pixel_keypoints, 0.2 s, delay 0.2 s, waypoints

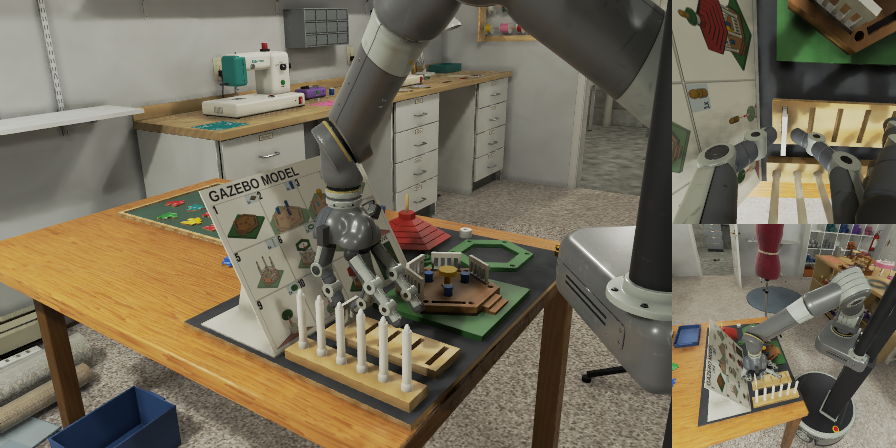R 20 132 1004, 3 94 33, 77 18 -61, 18, tips 0 -22 176, 30 124 157, 0 19 178, -30 125 157. Base. Camera 527, -4 -94 -33

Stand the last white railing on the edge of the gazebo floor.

R507514499505607495515613504t500508500i500499501m500493500r500500500 B500500500
